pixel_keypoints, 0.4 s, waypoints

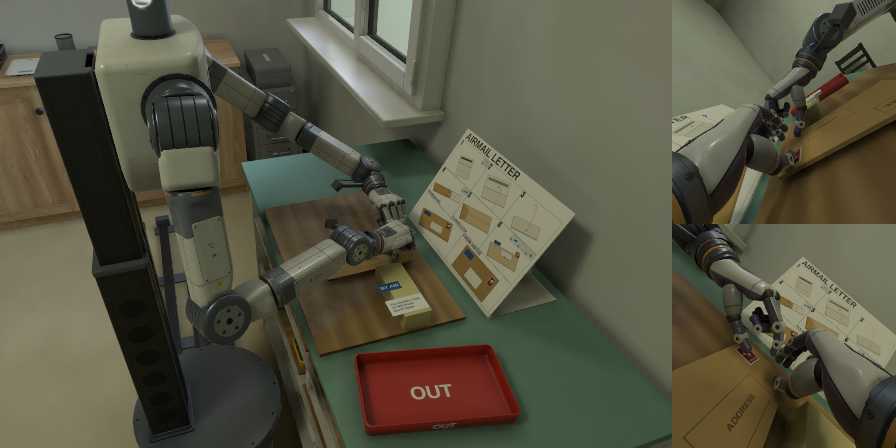R 163 65 1269, 37 51 77, 68 -72 15, 19, tips 15 30 125, 24 64 126, 7 64 126, -10 40 66, -21 39 59. L 142 32 1312, 21 97 -6, -26 12 96, 16, tips 15 -31 124, 21 -81 125, 7 -44 74, -10 -40 66, -23 -38 59. Base. Camera 854, 2 -80 -60

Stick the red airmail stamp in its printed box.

R549502502557549501569528502t500492501m500500500r500500500l501500499 L542452503549519508556516498t499514500i500500500m500500500r500500500l500500500 B500500500
